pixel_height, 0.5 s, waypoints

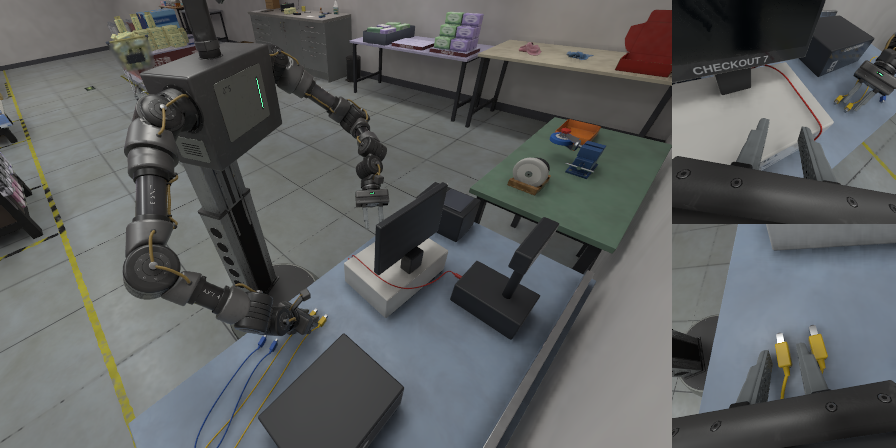R -132 851 520, 35 77 53, 83 1 -56, 30. L 87 693 756, 2 56 -83, -100 -1 -3, 36. Base. Camera 871, -4 67 74, 100 6 0

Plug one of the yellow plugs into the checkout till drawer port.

R310314019500500500470 L373224178 B500500500
